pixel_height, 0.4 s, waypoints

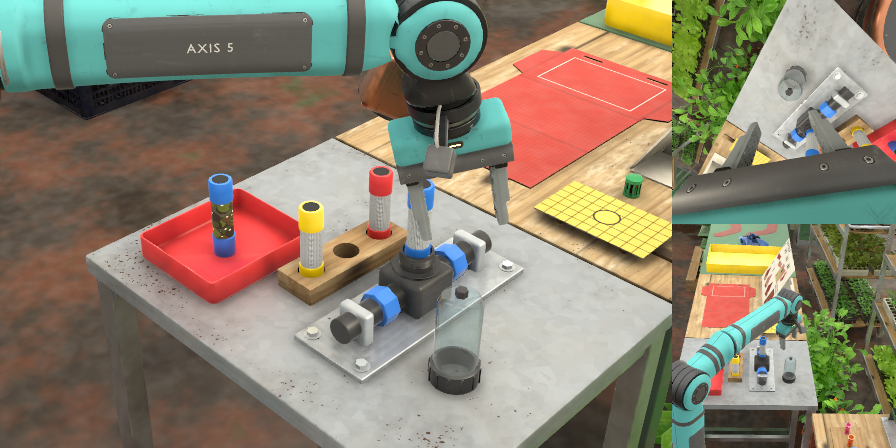R 133 560 857, 21 97 8, -97 21 -7, 68. Camera 762, 0 55 83, 100 -1 0

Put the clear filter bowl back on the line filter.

R464257164482409515503
